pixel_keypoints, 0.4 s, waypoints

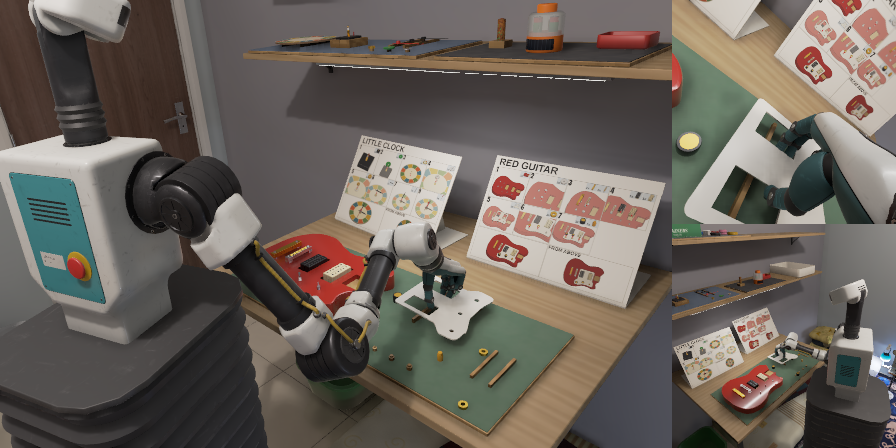R 243 173 1207, 8 91 41, 71 -34 62, 42, tips 15 15 124, 24 72 125, 7 72 126, -9 40 58, -21 40 53. Base. Camera 1504, -8 -91 -41

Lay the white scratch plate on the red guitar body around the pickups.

R597502493589576501604567486t501522496i499490498m499488496r499502498l500501498 B500500500
